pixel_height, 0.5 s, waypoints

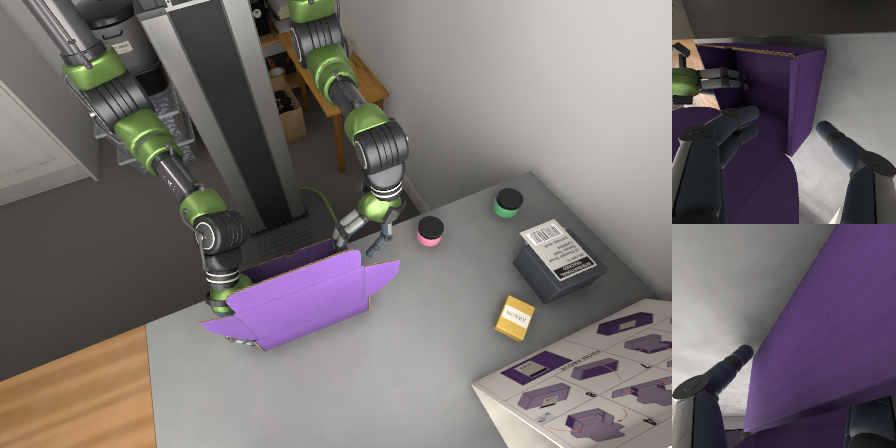R -218 730 243, 35 91 -21, 58 -4 81, 68, tips 0 -43 145, 12 43 146, -12 42 146. L -14 641 365, -49 78 -39, 78 59 20, 64, tips 0 45 146, 12 -36 147, -12 -36 147. Base. Camera 753, -7 83 56, 100 8 0

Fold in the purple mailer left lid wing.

R263322016499500501499t500500500i500500503m500500500 L382232156493498530514t500503500i500489500m500489500 B500501500
